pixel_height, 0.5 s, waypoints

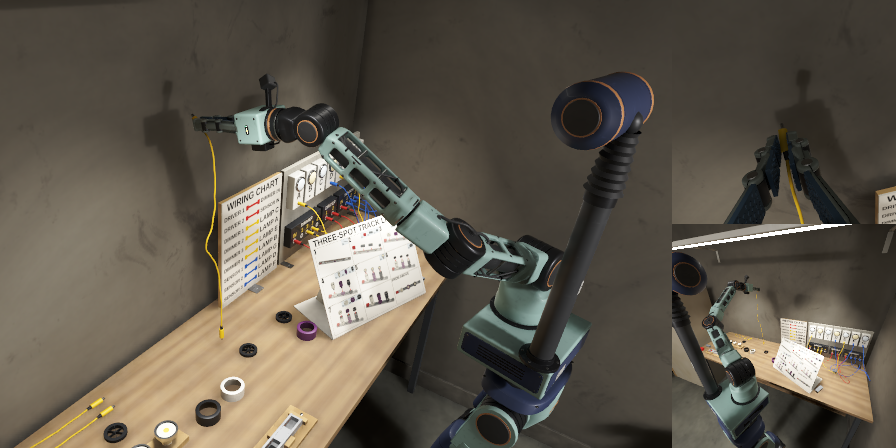R -240 378 1087, -84 23 48, 50 0 87, 11. Base. Camera 1036, 5 48 88, 99 -10 0

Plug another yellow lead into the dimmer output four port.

R197122659502500504489 B500500500
